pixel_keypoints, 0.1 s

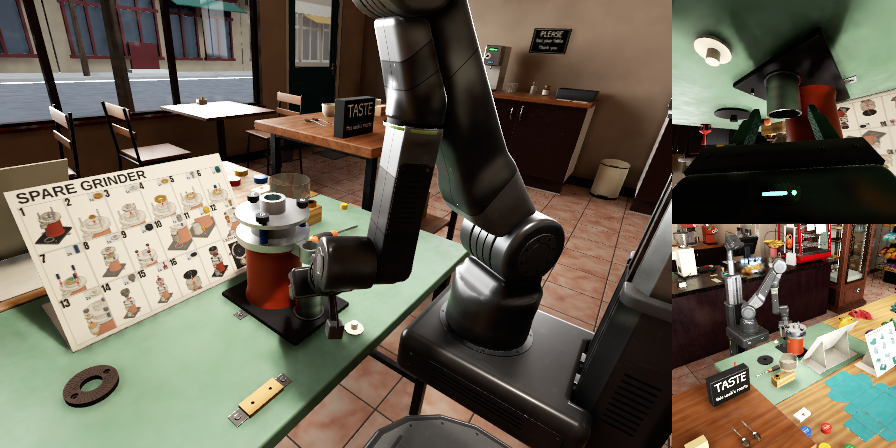R -46 130 723, -25 33 91, -95 9 -30, 68. Base. Camera 515, 5 -90 -43

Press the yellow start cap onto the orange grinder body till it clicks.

R493574462501589469456598468 B500500500
